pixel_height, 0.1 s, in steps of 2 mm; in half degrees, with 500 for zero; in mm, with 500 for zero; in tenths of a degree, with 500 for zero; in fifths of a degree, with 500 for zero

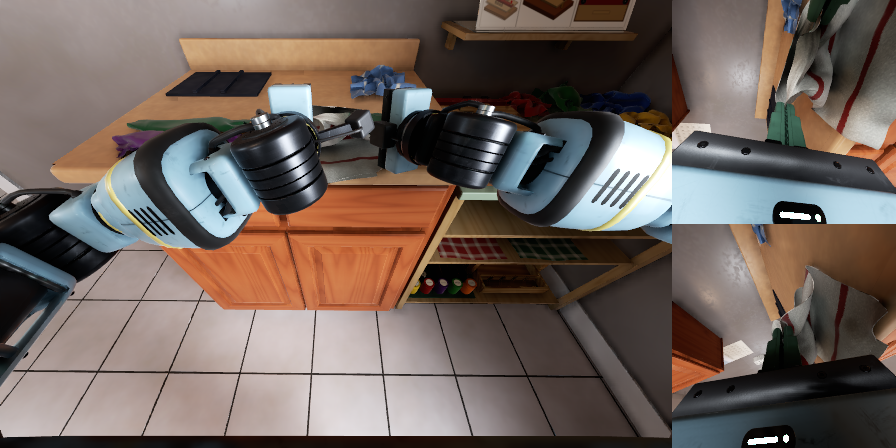R 56 183 410, -45 23 87, 2 97 -25, 2. L -58 165 384, -4 21 98, 0 98 -21, 2. Base. Head 0 49. Camera 1157, 0 75 66, 100 0 0

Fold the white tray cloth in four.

R366126483504498500502 L302125491504498500498 B500500500 E501500
